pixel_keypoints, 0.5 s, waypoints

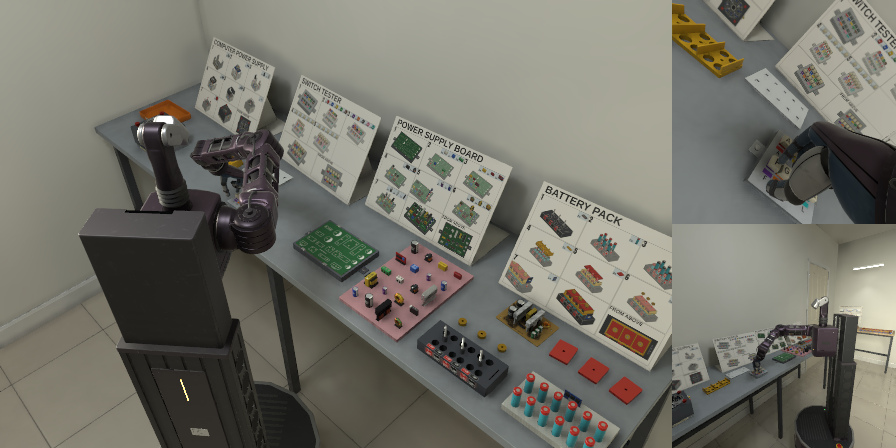R -334 -106 1974, -3 83 56, 74 -36 57, 13, tips 13 21 105, 13 56 105, 6 37 62, -8 33 56, -18 33 50. Base. Camera 1210, -6 -77 -64

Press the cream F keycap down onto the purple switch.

R395407504393458503403451505t501500500i500499500m500500500r500500500l499500499 B500500500
